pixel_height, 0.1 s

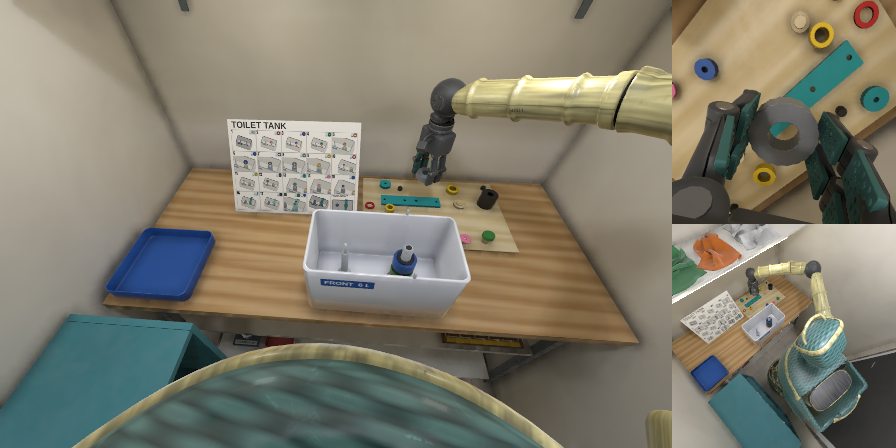R 279 539 679, 1 100 1, -44 0 90, 53. Base. Camera 703, 0 75 66, 100 0 0

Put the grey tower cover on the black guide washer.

R425174177499519501490 B500500500
